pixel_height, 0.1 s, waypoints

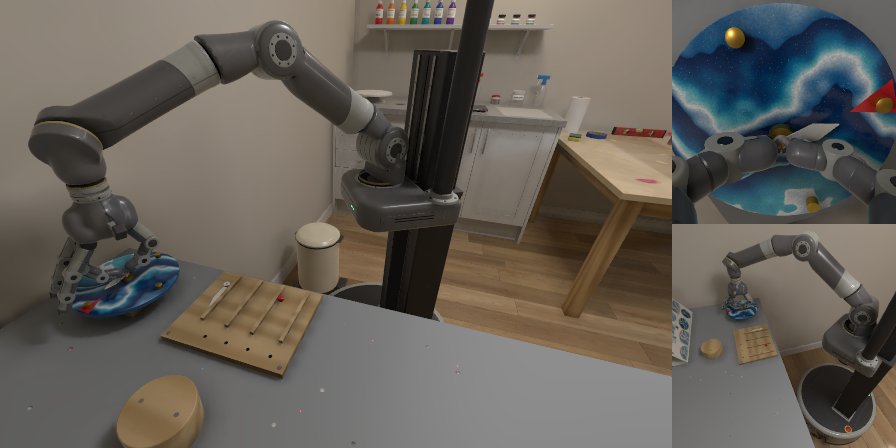R -437 419 507, -1 100 0, -67 -1 -74, 5, tips 0 -17 158, 30 106 170, 0 12 161, -30 107 170. Base. Camera 486, 1 50 86, 100 -1 0

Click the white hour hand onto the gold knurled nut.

R124275058500500500495t500504498i500500500m500495497r500501500 B501500500
